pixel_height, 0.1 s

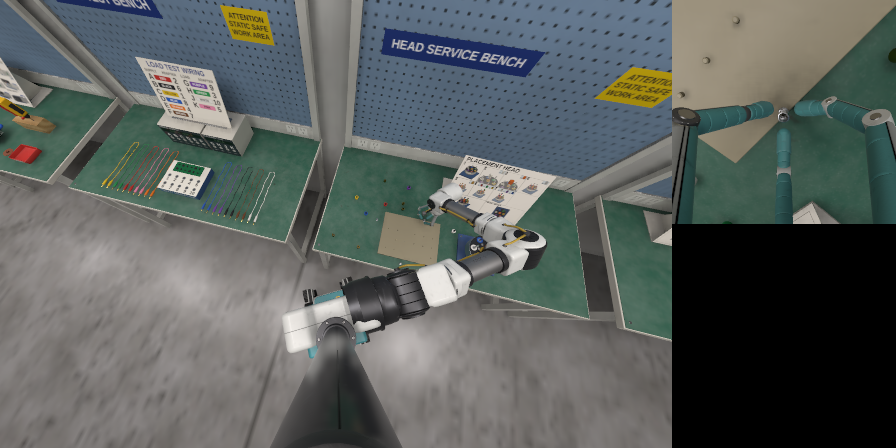R 483 1145 467, 0 100 0, 3 0 100, 24, tips 0 -19 199, 16 9 200, -16 9 199. Base. Camera 1179, -1 93 36, 100 1 0

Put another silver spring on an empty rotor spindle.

R423219024500500500501t500500500i500500500m500500500 B500500500
